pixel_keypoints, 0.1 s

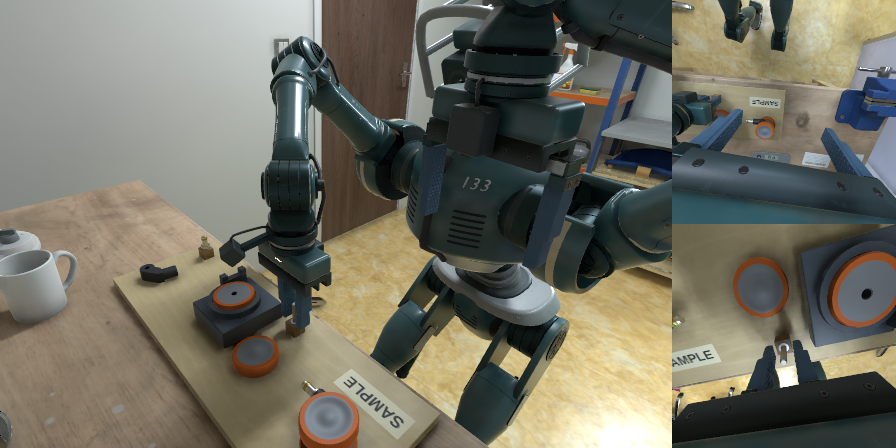R -62 136 596, -2 89 46, -68 -35 65, 25. L 134 1 374, -2 88 47, 58 39 -72, 110. Base. Camera 449, 2 -89 -47

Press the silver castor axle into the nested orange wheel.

R456530500463637514455627486 L666304500
